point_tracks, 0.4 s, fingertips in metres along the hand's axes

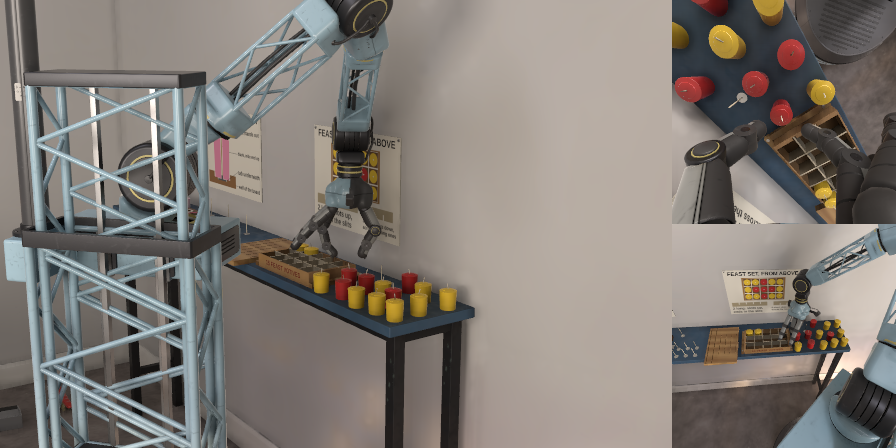R 28 60 2123, -2 98 21, -100 -3 5, 47, tips 0 -36 176, 30 124 157, 0 34 178, -30 124 157. Camera 609, 0 -98 -22
0: (348.0, 198.8, 2.098)
1: (360.7, 248.4, 2.122)
2: (333.0, 247.4, 2.125)
3 thumb: (0.000, -0.036, 0.176)
4 index: (0.030, 0.124, 0.157)
5 middle: (0.000, 0.034, 0.178)
6 ring: (-0.030, 0.124, 0.157)

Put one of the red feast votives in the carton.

0: (349.2, 199.1, 2.094)
1: (362.0, 248.8, 2.118)
2: (334.2, 247.9, 2.121)
4 index: (0.030, 0.125, 0.157)
